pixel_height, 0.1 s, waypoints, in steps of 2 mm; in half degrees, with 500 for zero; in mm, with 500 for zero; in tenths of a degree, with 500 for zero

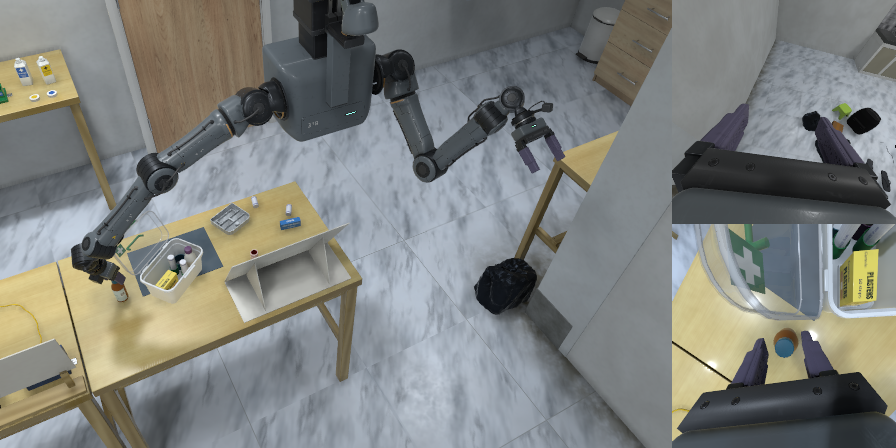R -695 1549 1133, 10 94 32, 95 0 -30, 48. L 644 1062 1219, 47 50 -73, -84 0 -54, 94. Base. Camera 2465, 2 74 67, 100 -3 0

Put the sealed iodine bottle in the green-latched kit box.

R114277455501499501500 L546161701 B500500500
